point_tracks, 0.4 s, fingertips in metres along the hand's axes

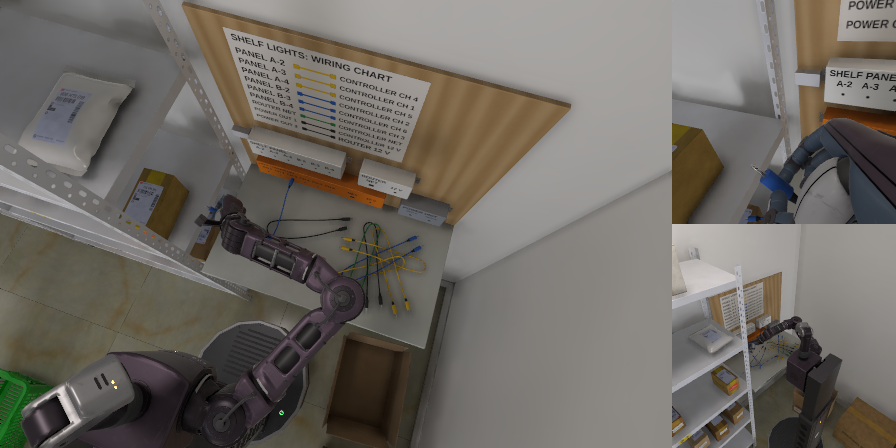R -316 -33 931, -69 16 70, 25 -86 44, 3, tips 15 27 90, 16 47 91, 6 37 54, -8 35 48, -18 35 44. Base. Camera 1977, 1 -33 -94
0: (237.4, 201.2, 0.847)
1: (212.9, 214.1, 0.926)
2: (216.4, 206.8, 0.937)
3 thumb: (0.015, 0.027, 0.090)
4 index: (0.016, 0.047, 0.091)
5 middle: (0.006, 0.037, 0.054)
6 ring: (-0.008, 0.035, 0.048)
7 little: (-0.018, 0.035, 0.044)
base: (0.000, 0.000, 0.000)

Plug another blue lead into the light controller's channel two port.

0: (238.1, 190.7, 0.762)
1: (202.6, 195.8, 0.827)
2: (207.2, 189.4, 0.837)
3 thumb: (0.015, 0.030, 0.089)
4 index: (0.016, 0.043, 0.090)
5 middle: (0.006, 0.037, 0.055)
6 ring: (-0.008, 0.036, 0.048)
